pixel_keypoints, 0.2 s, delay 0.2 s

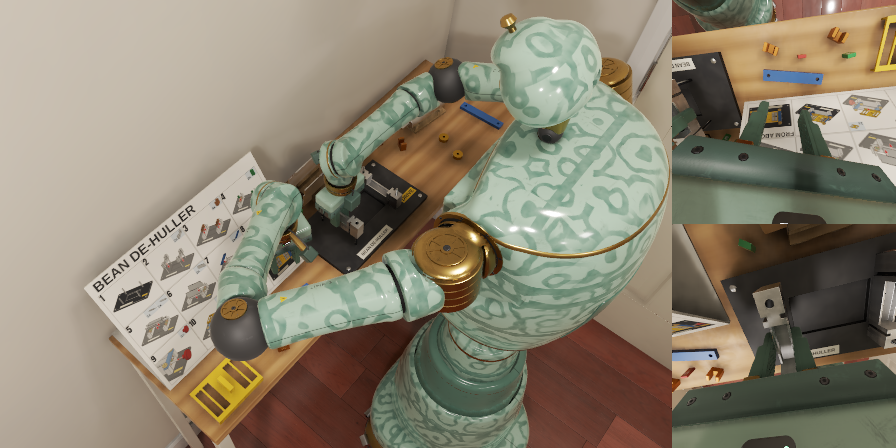R 8 -16 1460, -1 55 83, 66 -63 42, 22. L -106 79 1324, 1 56 83, -87 41 -27, 40. Base. Camera 1286, 0 -55 -83

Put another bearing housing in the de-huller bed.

R503444505498497505508483503 B500500500
